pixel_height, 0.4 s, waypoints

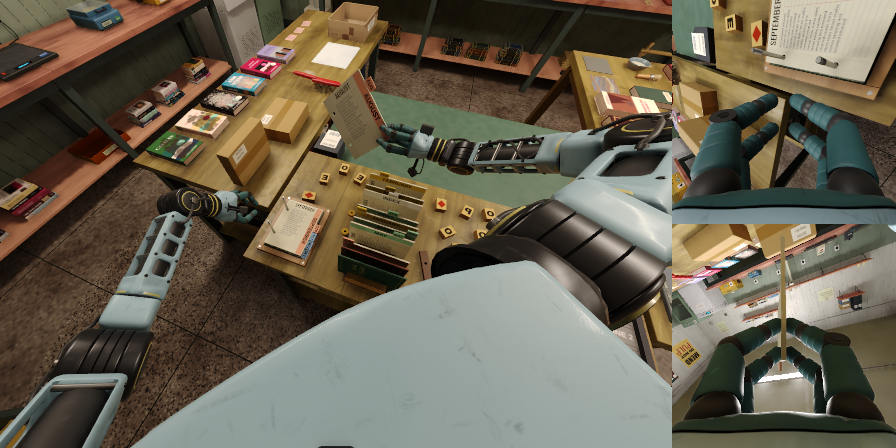R 135 423 535, -88 4 47, -45 -32 -83, 0, tips 19 -7 129, 19 7 130, -19 6 130, -19 -8 130. L -275 590 400, 33 80 51, -14 57 -81, 11, tips 19 13 131, 19 -14 131, -19 -14 131, -19 14 131. Base. Head -30 60. Camera 738, 0 87 50, 100 0 0

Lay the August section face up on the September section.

R347156303474525542500t500526483i500460466m500460466r500540466 L248206148500500500501t500500500i500500500m500500500r500500500 B500500501
